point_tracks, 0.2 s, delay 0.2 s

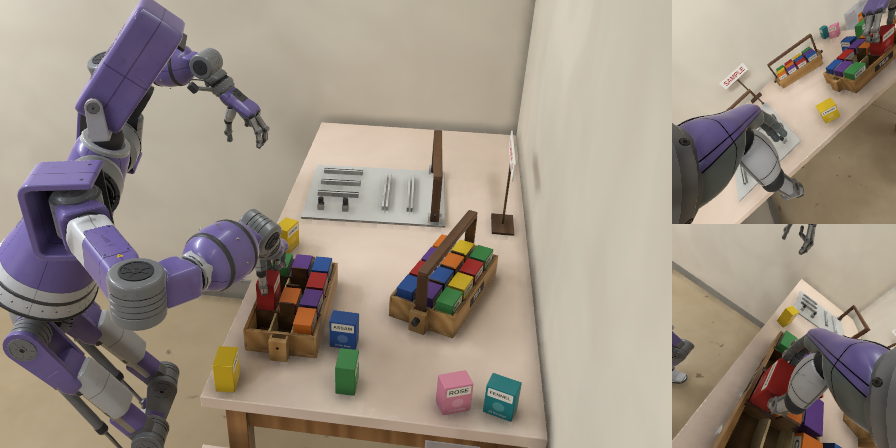R -149 123 1596, -1 85 53, 16 -53 83, 52, tips 15 13 124, 23 80 126, 7 80 125, -10 42 56. L -244 -226 1956, 0 85 53, -94 -18 30, 74, tips 15 -2 124, 24 -91 125, 6 -91 125, -10 -40 66. Base. Camera 1064, 0 -85 -53
0: (264.7, 233.1, 1.532)
1: (263.1, 288.8, 1.566)
2: (271.0, 269.5, 1.626)
3: (0.015, 0.013, 0.124)
4: (0.023, 0.080, 0.126)
5: (0.007, 0.080, 0.125)
6: (-0.010, 0.042, 0.056)
10: (240.8, 97.0, 1.892)
11: (228.3, 136.3, 1.970)
12: (259.9, 141.6, 1.942)
13: (0.015, -0.002, 0.124)
14: (0.024, -0.091, 0.125)
15: (0.006, -0.091, 0.125)
16: (-0.010, -0.040, 0.066)
base: (0.000, 0.000, 0.000)

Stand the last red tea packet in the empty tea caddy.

0: (264.9, 237.2, 1.538)
1: (264.2, 290.6, 1.578)
2: (270.4, 275.2, 1.626)
3: (0.015, 0.034, 0.121)
4: (0.023, 0.069, 0.125)
5: (0.006, 0.070, 0.123)
6: (-0.010, 0.043, 0.056)
10: (240.8, 97.0, 1.892)
11: (228.2, 136.3, 1.970)
12: (260.0, 141.6, 1.942)
13: (0.015, -0.002, 0.125)
14: (0.024, -0.092, 0.125)
15: (0.006, -0.092, 0.125)
16: (-0.010, -0.041, 0.066)
